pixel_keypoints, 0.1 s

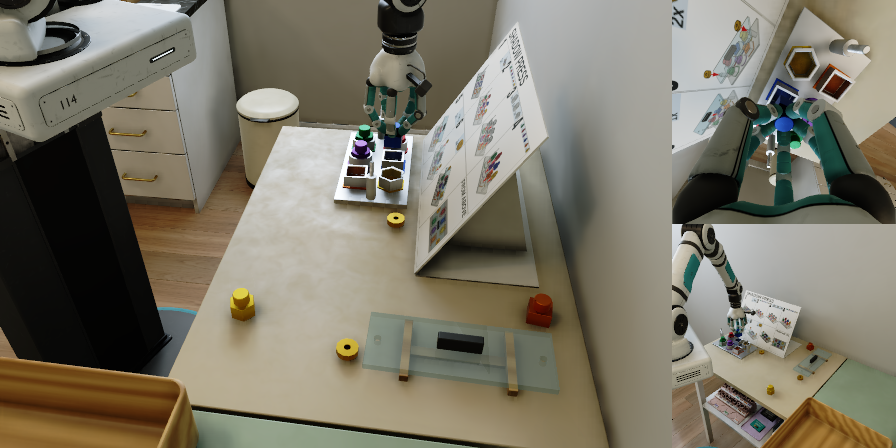R 110 -185 1085, 1 79 62, -84 -33 44, 18, tips 0 -17 146, 16 -5 146, 10 14 146, -10 14 146, -16 -5 146. Base. Camera 1418, -1 -78 -62

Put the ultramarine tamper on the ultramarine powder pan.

R561273512563365515552360508t500512493i483506490m491486491r510486490l517506490 B500500500
